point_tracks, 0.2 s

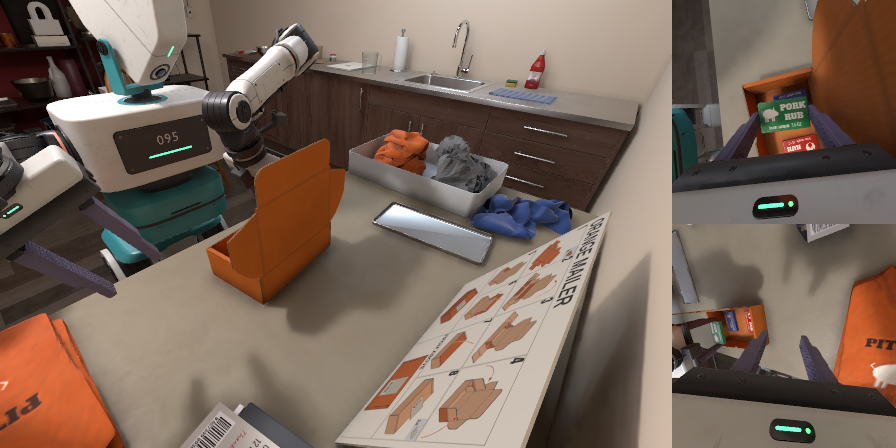R -285 62 423, 24 57 79, -70 66 -26, 60. L -127 -24 701, 20 62 76, 77 38 -51, 89. Base. Camera 495, 2 -82 -57
0: (40.1, 217.1, 0.328)
1: (152.2, 247.9, 0.433)
2: (101.0, 288.8, 0.412)
10: (258.9, 173.2, 0.610)
11: (296.2, 221.3, 0.673)
12: (263.5, 204.1, 0.728)
base: (0.000, 0.000, 0.000)

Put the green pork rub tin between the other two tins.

0: (39.8, 216.6, 0.328)
1: (152.2, 247.4, 0.433)
2: (101.0, 288.3, 0.412)
10: (248.4, 181.9, 0.586)
11: (286.6, 228.9, 0.656)
12: (253.0, 213.4, 0.701)
